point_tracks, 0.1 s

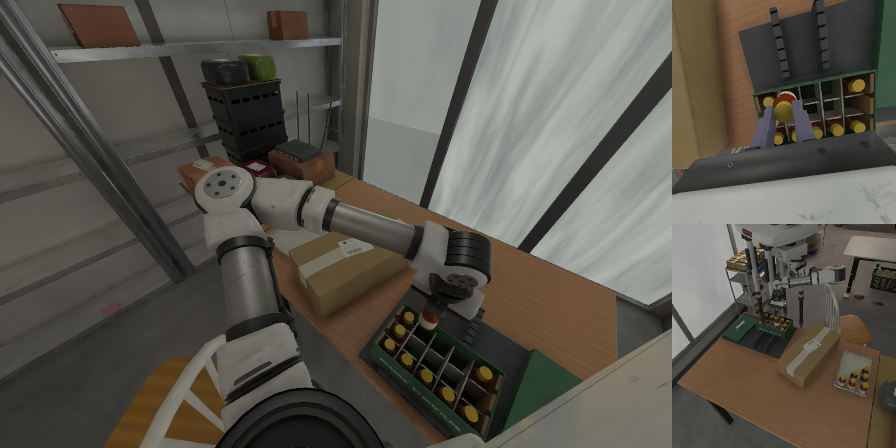R 220 183 496, 17 59 79, 75 44 -49, 24. Base. Head -21 41. Camera 668, 0 -75 -66
0: (446.6, 285.3, 0.402)
1: (425.2, 299.6, 0.507)
2: (444.3, 311.9, 0.485)
base: (0.000, 0.000, 0.000)
head: (-0.358, 0.722)

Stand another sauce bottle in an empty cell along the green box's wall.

0: (447.8, 289.0, 0.404)
1: (427.9, 303.5, 0.508)
2: (445.2, 315.0, 0.487)
head: (-0.356, 0.722)
